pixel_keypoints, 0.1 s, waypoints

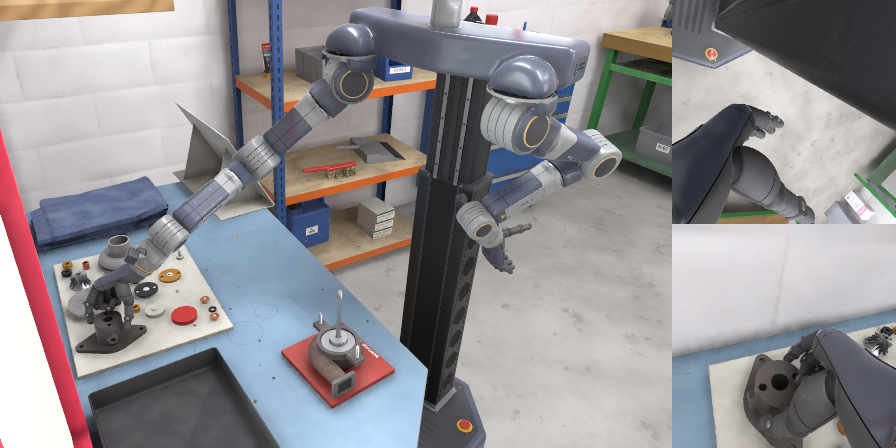R -502 215 1205, -12 99 8, -98 -13 12, 46, tips 15 5 124, 15 89 125, 6 43 75, -10 41 66, -21 39 59. L 465 51 1410, 89 -7 45, 26 -73 -63, 96, tips 15 12 123, 21 -106 124, 4 -106 125, -13 -107 122, -28 -104 102. Base. Camera 869, 3 -86 -50

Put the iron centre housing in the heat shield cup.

R278564500285647501261641499t500505500i500494500m500500500r500500499l500500500 L642533500688502500668551500 B500500500
